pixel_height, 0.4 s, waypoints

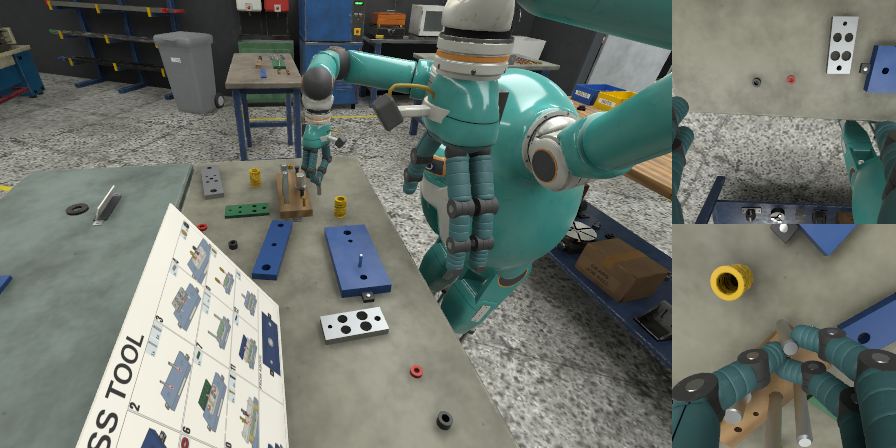R -34 419 819, 0 100 1, -56 1 -83, 0, tips 0 -7 144, 12 13 147, -12 0 143. L 116 206 319, 0 100 -1, -19 1 98, 126, tips 0 75 145, 12 -74 147, -12 -74 147. Base. Camera 553, 2 57 82, 100 -3 0

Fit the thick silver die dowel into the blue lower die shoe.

R340204107500500500500t500514493i500481491m500494496 L434214347 B500500500
